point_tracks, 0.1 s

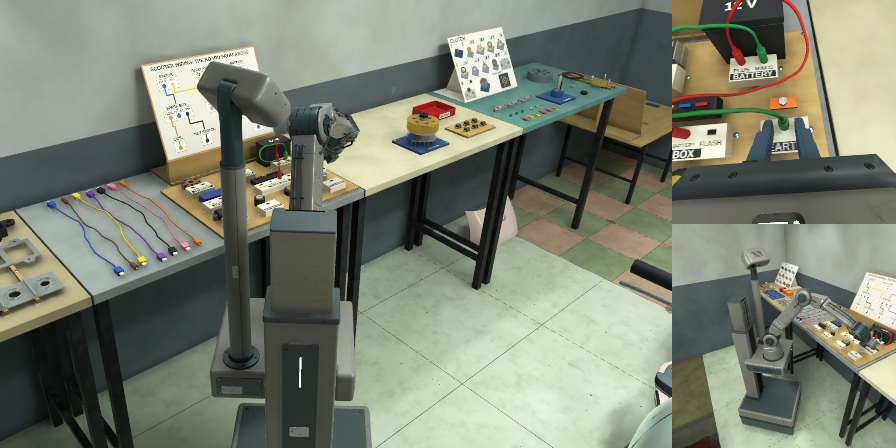R -73 -209 2145, -47 40 79, 74 -31 59, 26. Base. Camera 1808, 4 -86 -50
0: (329.7, 144.2, 2.050)
1: (308.2, 163.4, 2.131)
2: (318.6, 160.0, 2.158)
base: (0.000, 0.000, 0.000)

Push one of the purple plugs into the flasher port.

0: (330.7, 142.9, 2.042)
1: (309.1, 162.2, 2.123)
2: (319.5, 158.8, 2.151)
